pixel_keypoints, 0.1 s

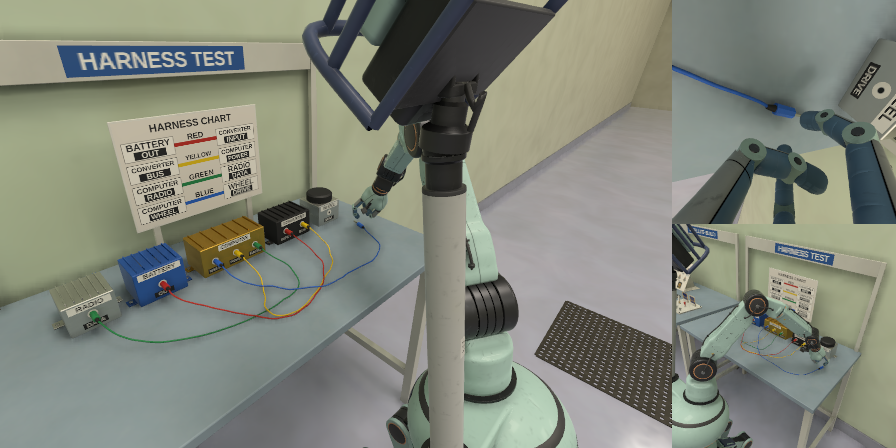R 108 -26 1309, -26 60 76, -45 -77 45, 38, tips 0 29 102, 23 13 147, -22 13 147. Base. Camera 638, 2 -89 -46

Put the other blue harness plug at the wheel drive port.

R537463511531505509522484512t500500500i500501500m500500500 B500500500
